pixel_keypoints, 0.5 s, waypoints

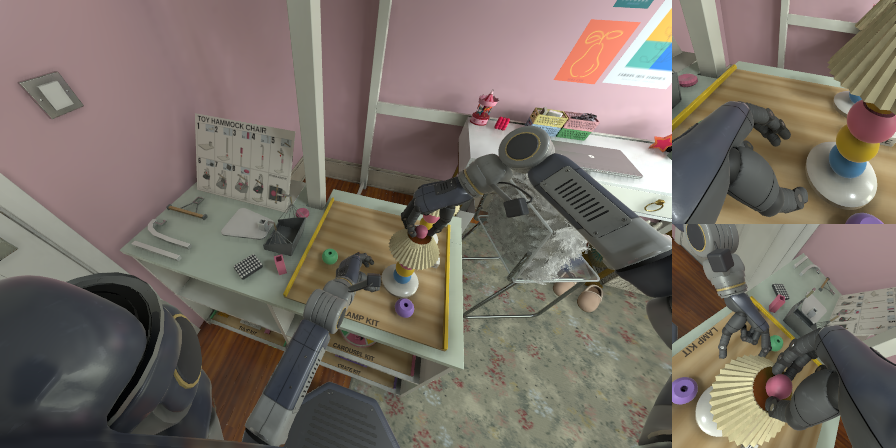R 198 14 550, -1 66 75, -99 -12 9, 24, tips 16 26 125, 24 65 125, 6 66 126, -10 40 66, -21 39 59. L 100 142 665, 64 34 69, 20 79 -58, 58, tips 15 -10 124, 23 -83 126, 6 -83 125, -10 -40 66, -21 -39 59. Base. Camera 680, 1 -66 -75

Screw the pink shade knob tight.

R602448500590509501578506501t500511497i499497499m500495497r500500494l501500496 L509560500539596496531554503t500500500i500501500m500501500r500500500l501500500 B500500500
